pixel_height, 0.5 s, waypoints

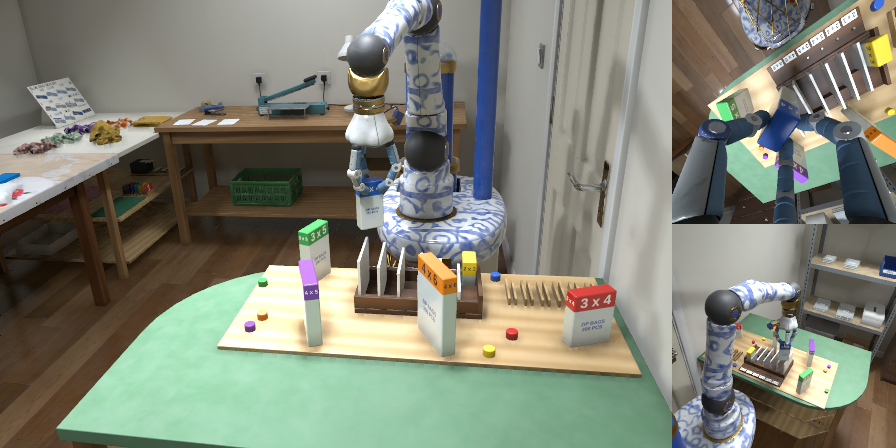R 49 356 1064, -1 100 7, 30 7 -95, 29, tips 0 -26 147, 18 13 145, -16 12 145. Base. Camera 596, -2 38 92, 100 5 0

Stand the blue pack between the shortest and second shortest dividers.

R417192229504430493485t500509497i497496498m503495498 B500500500
